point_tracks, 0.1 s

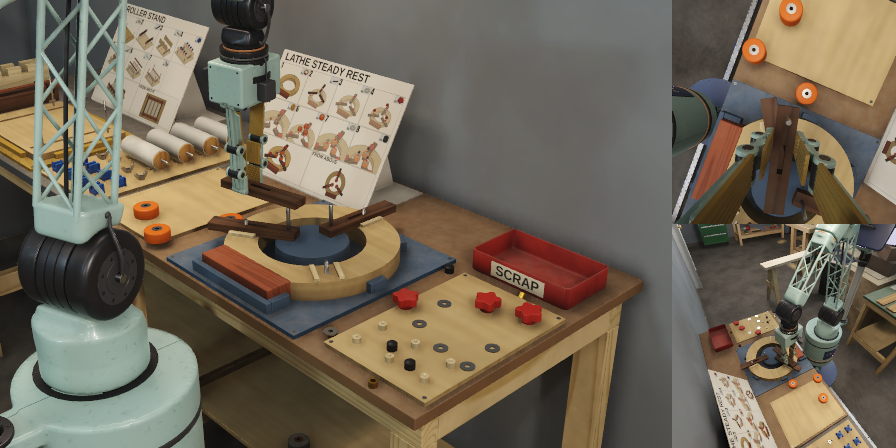R -172 -91 1794, -2 89 45, 55 -37 75, 33. Camera 827, -1 -90 -43
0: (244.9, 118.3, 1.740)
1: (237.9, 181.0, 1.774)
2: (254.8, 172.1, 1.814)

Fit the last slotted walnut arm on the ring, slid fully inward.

0: (260.9, 125.0, 1.706)
1: (255.4, 187.9, 1.744)
2: (271.9, 181.1, 1.773)
